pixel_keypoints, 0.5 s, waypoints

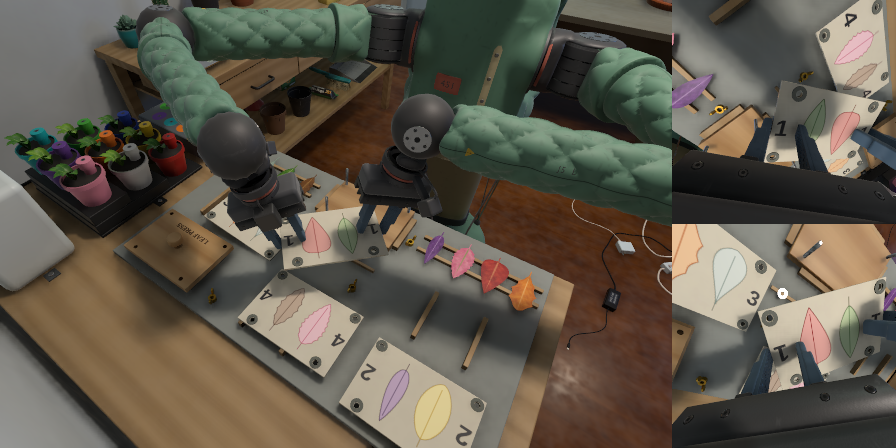R -83 23 634, 26 61 75, 95 -30 -9, 34. L 67 3 650, -26 67 69, -95 -5 -31, 34. Camera 598, 0 -66 -75

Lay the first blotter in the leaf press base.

R466368656475445631497446610 L585409531546466558568482531
